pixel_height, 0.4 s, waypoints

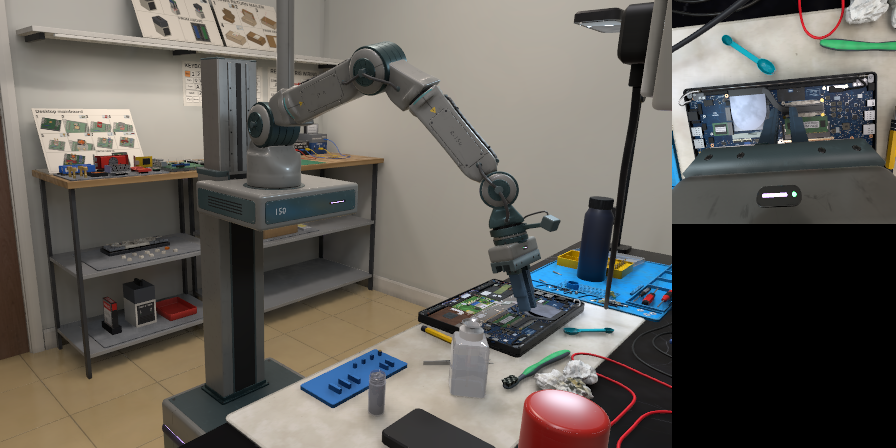R 374 363 924, 26 94 -24, -70 1 -71, 15. Base. Camera 409, 1 23 97, 100 -2 0

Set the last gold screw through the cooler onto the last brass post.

R525301050500500500500 B500500501
